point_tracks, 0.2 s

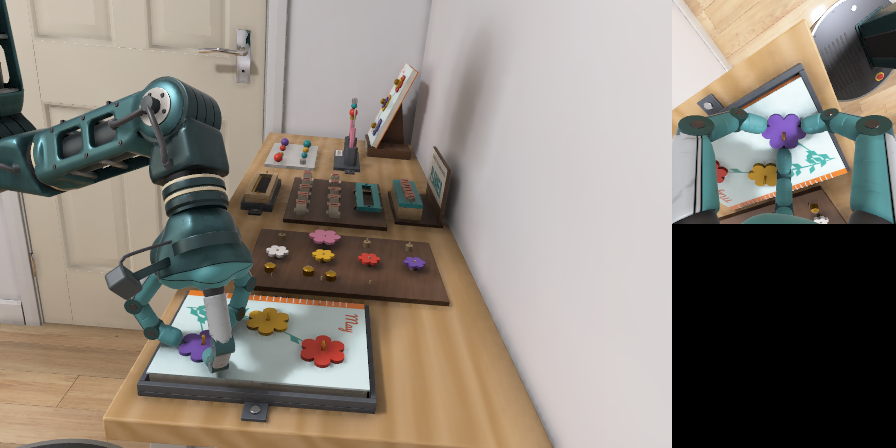R -142 131 544, -9 91 39, -49 -38 78, 43, tips 0 -30 137, 26 15 136, -26 15 137. Camera 371, 9 -91 -40
0: (200.2, 245.0, 0.497)
1: (211.0, 363.2, 0.519)
2: (194.3, 329.3, 0.569)
3: (0.000, -0.030, 0.137)
4: (0.026, 0.015, 0.136)
5: (-0.026, 0.015, 0.137)

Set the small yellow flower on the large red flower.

0: (199.9, 234.0, 0.492)
1: (211.6, 355.2, 0.513)
2: (193.5, 319.2, 0.566)
3: (0.000, -0.033, 0.137)
4: (0.027, 0.016, 0.136)
5: (-0.027, 0.016, 0.137)
